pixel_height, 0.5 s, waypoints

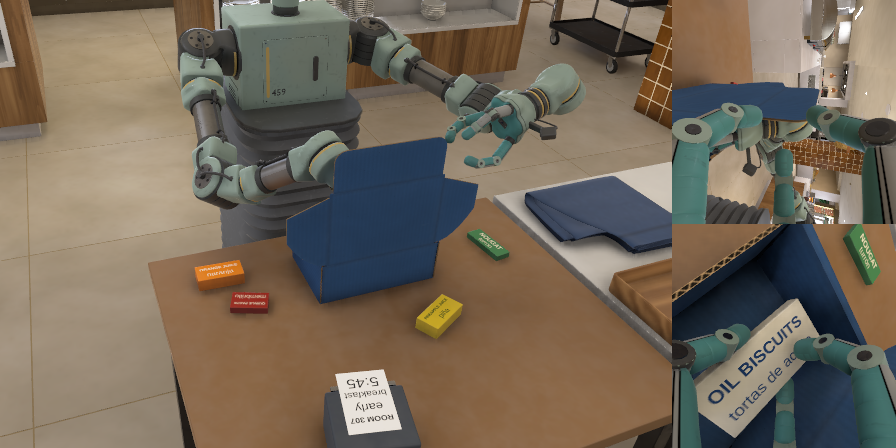R 134 739 1069, 54 82 19, 66 -28 -70, 47, tips 0 -41 146, 15 9 142, -30 19 147. L 252 511 1033, -82 26 -51, 5 -86 -51, 45, tips 0 31 147, 26 -15 146, -27 -15 147. Base. Camera 815, 2 56 83, 100 -4 0

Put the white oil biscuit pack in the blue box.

R386251031499497499485t500513497i500499500m510484495 L463142304500500500501t500500500i500500500m500500499 B500500500
